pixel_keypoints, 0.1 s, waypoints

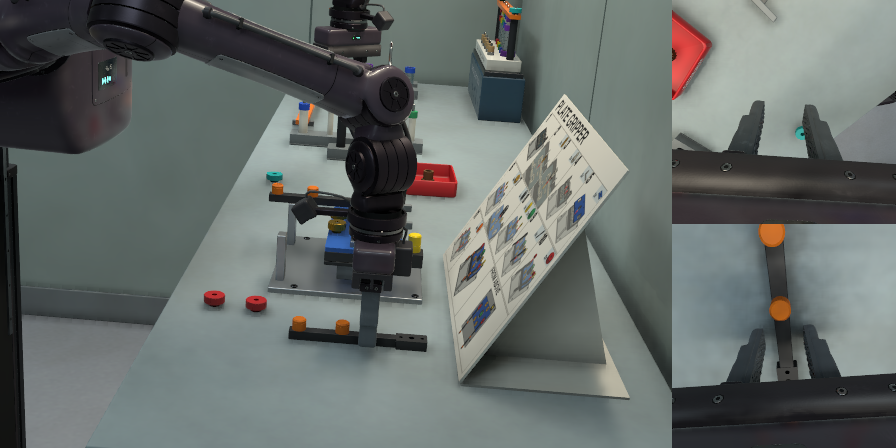R 39 128 1228, -6 95 31, 6 -31 95, 36. L 14 -219 1747, -6 95 32, -83 13 -55, 36. Base. Camera 525, 6 -95 -32

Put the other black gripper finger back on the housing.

R537522501529674502531646501 L511206500494312500520309500 B501500500
